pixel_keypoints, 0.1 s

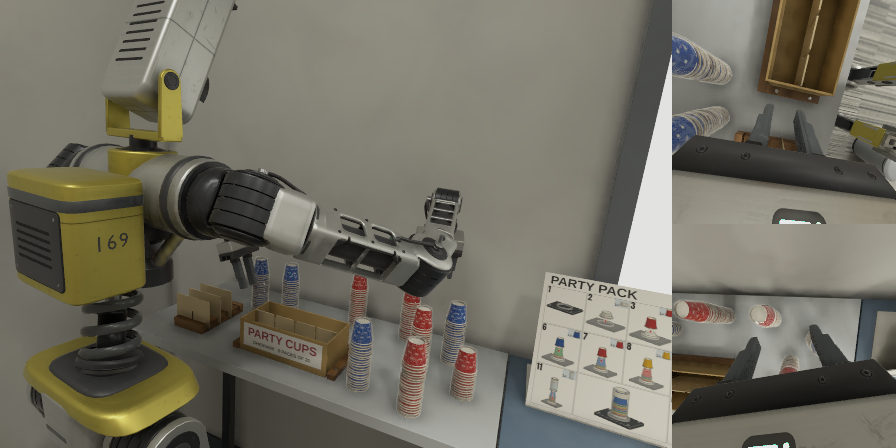R 249 120 1056, 0 81 59, 98 11 -16, 69. L -238 156 1116, 24 97 7, -43 17 -89, 30. Base. Camera 555, 7 -97 -22

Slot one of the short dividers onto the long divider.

R603513500 L387515525392581526403574525 B500500500
